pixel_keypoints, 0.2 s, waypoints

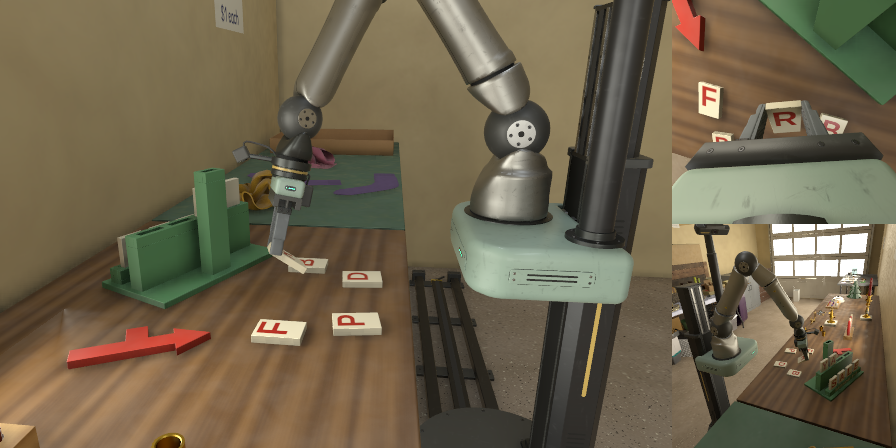R -107 36 875, -20 97 12, -20 -16 97, 49. Base. Camera 374, 0 -96 -30

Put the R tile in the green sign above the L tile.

R463428505436524493428515480 B500500500
